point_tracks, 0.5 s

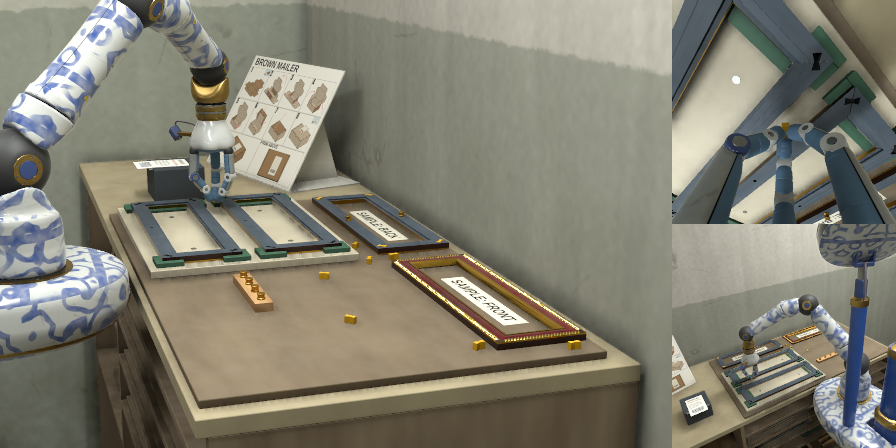R -239 -58 2195, 1 97 24, 87 -12 48, 2, tips 0 -7 147, 10 6 147, -7 4 147. Base. Camera 554, 0 -97 -25
0: (210.9, 132.5, 2.167)
1: (207.7, 193.8, 2.190)
2: (218.2, 192.6, 2.200)
3: (0.000, -0.007, 0.147)
4: (0.010, 0.006, 0.147)
5: (-0.007, 0.004, 0.147)
base: (0.000, 0.000, 0.000)

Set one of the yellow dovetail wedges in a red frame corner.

0: (191.3, 128.3, 2.231)
1: (189.2, 187.9, 2.255)
2: (198.2, 186.7, 2.265)
3: (0.000, 0.000, 0.143)
4: (0.002, 0.001, 0.142)
5: (0.002, -0.001, 0.141)
